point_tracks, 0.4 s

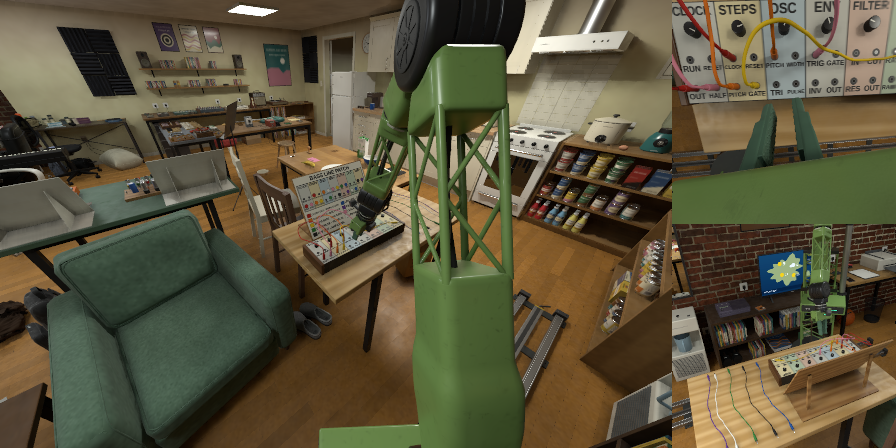R 86 53 929, -17 59 79, 67 -52 53, 22. Base. Head -2 35. Camera 1493, 0 -82 -57
0: (363.4, 218.1, 0.834)
1: (352.5, 238.5, 0.917)
2: (358.8, 233.1, 0.940)
base: (0.000, 0.000, 0.000)
head: (-0.033, 0.606)

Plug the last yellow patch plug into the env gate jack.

0: (363.1, 213.4, 0.856)
1: (356.1, 236.0, 0.934)
2: (361.3, 230.0, 0.957)
head: (-0.035, 0.606)
